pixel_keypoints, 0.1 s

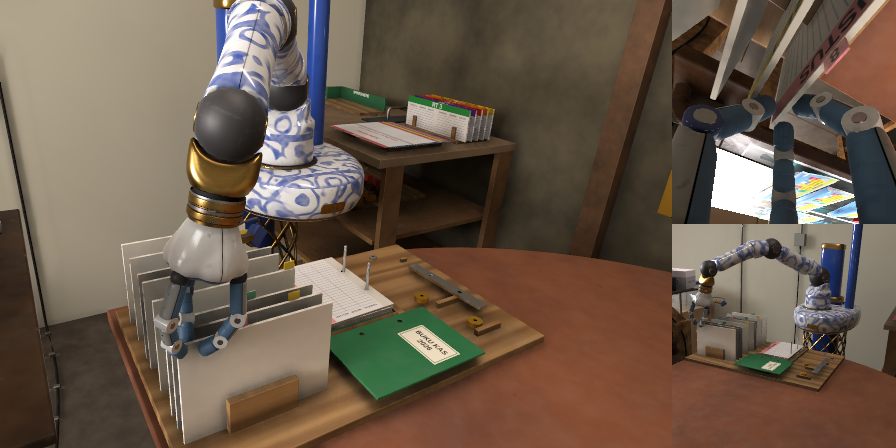R -166 134 576, -24 94 26, 54 35 -77, 17, tips 0 -16 146, 14 8 147, -14 8 147. Base. Camera 524, 6 -92 -39

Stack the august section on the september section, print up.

R373538505352671499360692509t500504500i496498500m504498500 B500500500
